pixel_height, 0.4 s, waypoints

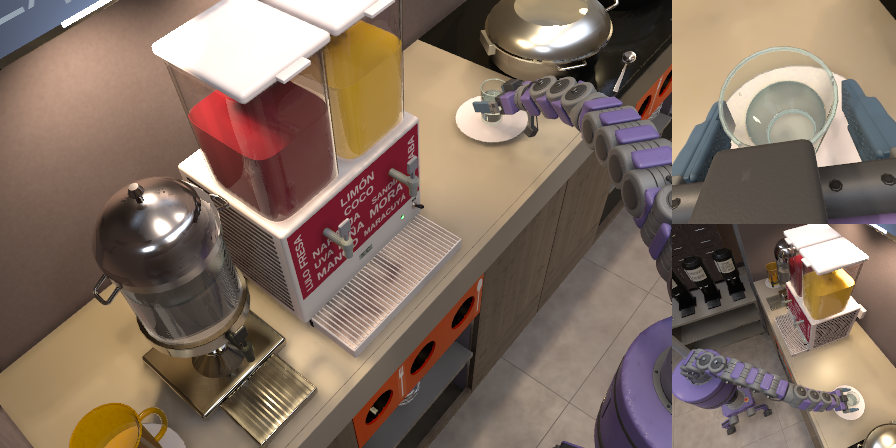R 291 1170 1376, -50 52 69, 81 1 58, 94. Base. Camera 1249, -9 76 64, 99 11 0

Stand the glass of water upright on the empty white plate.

R510100108500500500500
